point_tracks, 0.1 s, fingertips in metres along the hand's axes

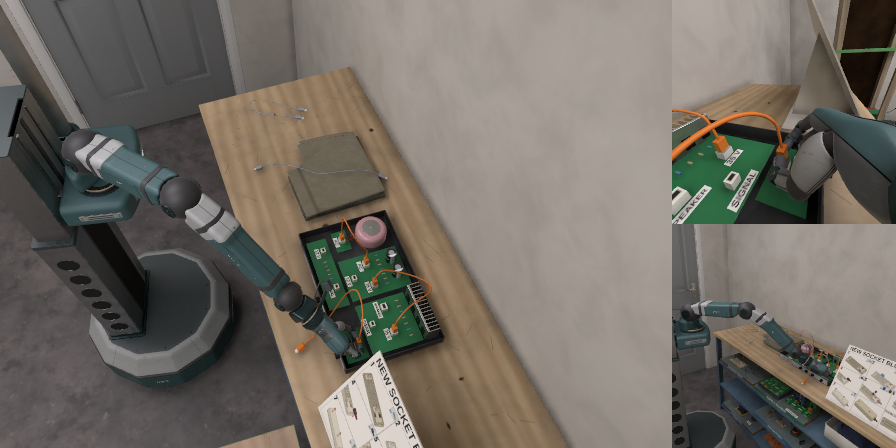R 63 314 1442, 68 27 68, 29 75 -59, 4, tips 19 34 107, 18 60 109, 7 45 63. Base. Camera 1410, 0 -55 -83
0: (327.4, 335.9, 1.361)
1: (357.5, 337.8, 1.449)
2: (360.3, 345.7, 1.435)
3 thumb: (0.019, 0.034, 0.107)
4 index: (0.018, 0.060, 0.109)
5 middle: (0.007, 0.045, 0.063)
base: (0.000, 0.000, 0.000)

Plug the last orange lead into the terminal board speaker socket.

0: (327.5, 337.0, 1.368)
1: (357.3, 339.3, 1.456)
2: (359.7, 346.0, 1.444)
3 thumb: (0.021, 0.060, 0.087)
4 index: (0.024, 0.033, 0.088)
